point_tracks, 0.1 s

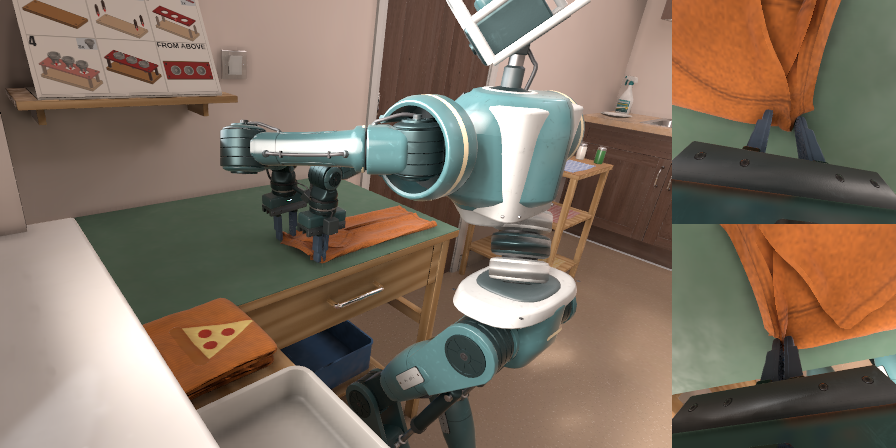R -40 80 1079, -7 92 39, 78 -19 60, 4. L -136 25 1192, -1 90 44, -79 26 -56, 32. Base. Camera 516, 7 -92 -39
0: (321.8, 210.2, 1.031)
1: (314.9, 256.4, 1.071)
2: (322.5, 254.1, 1.086)
10: (283.3, 191.5, 1.139)
11: (276.9, 234.9, 1.178)
12: (293.1, 229.7, 1.206)
base: (0.000, 0.000, 0.000)

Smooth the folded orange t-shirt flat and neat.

0: (321.4, 211.3, 1.033)
1: (315.3, 257.3, 1.074)
2: (321.8, 255.3, 1.086)
10: (283.1, 193.0, 1.140)
11: (277.2, 236.2, 1.180)
12: (292.5, 231.2, 1.207)
